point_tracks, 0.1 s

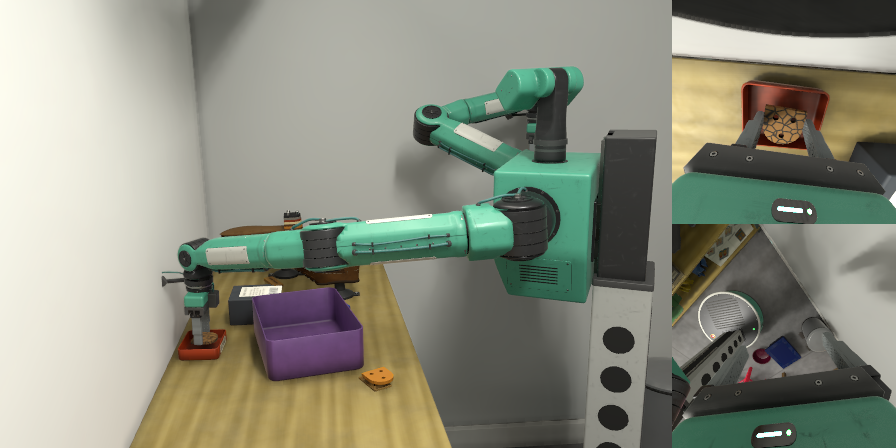R 636 -202 2050, 4 97 24, 44 -23 87, 110. L -334 275 1608, 0 97 26, 6 -25 96, 57. Base. Camera 1469, -4 -97 -24
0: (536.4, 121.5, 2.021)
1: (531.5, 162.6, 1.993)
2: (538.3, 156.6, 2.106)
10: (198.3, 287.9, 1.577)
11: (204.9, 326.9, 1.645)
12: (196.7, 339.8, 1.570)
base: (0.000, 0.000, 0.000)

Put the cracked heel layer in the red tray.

0: (536.3, 121.5, 2.021)
1: (531.4, 162.6, 1.993)
2: (538.2, 156.6, 2.106)
10: (199.2, 294.9, 1.582)
11: (205.2, 334.3, 1.645)
12: (198.2, 345.8, 1.580)
